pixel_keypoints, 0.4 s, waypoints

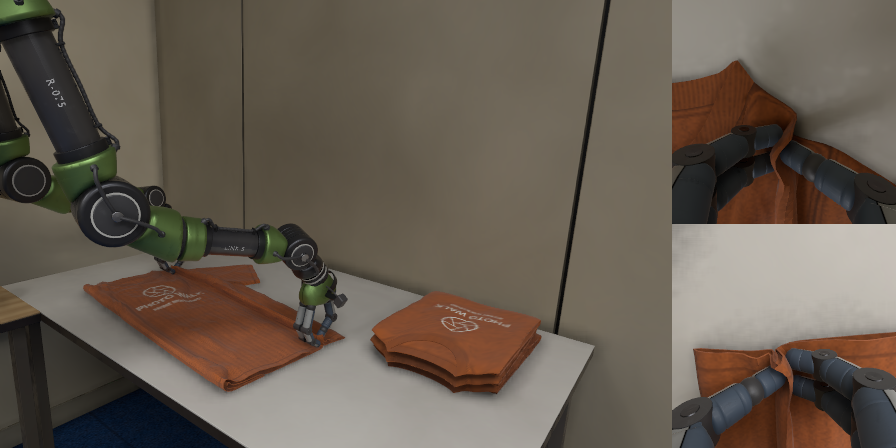R -43 252 1054, -4 97 23, -68 15 -72, 0, tips 0 -7 140, 12 10 143, -12 10 143. L -493 136 1460, -4 97 24, 68 -14 72, 0, tips 0 6 139, 12 -9 143, -12 -10 143. Base. Camera 510, 4 -97 -24

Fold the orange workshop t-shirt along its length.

R479595497483668499473673495t500495504i500503502m500501502 L335509498341565500332568495t500506505i500498503m500497503 B500500500
